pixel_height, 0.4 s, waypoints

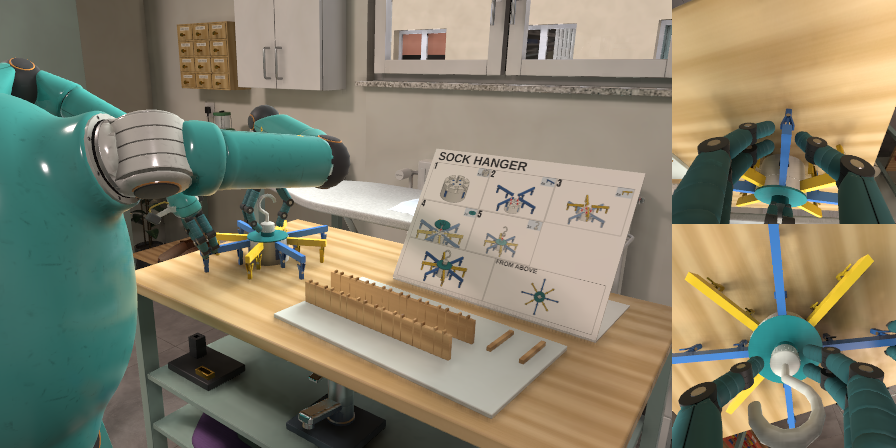R -160 363 1239, -1 100 1, -85 0 -52, 42, tips 0 -30 145, 12 28 146, -12 28 146. L -288 396 1150, 32 94 14, -56 7 82, 21, tips 0 21 146, 12 -18 146, -12 -18 146. Base. Camera 453, 0 28 96, 100 0 0

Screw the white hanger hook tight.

R267220094500500500517t500491500i500510500m500511500 L204246059500501500503t500501500i500499500m500498500 B500500500
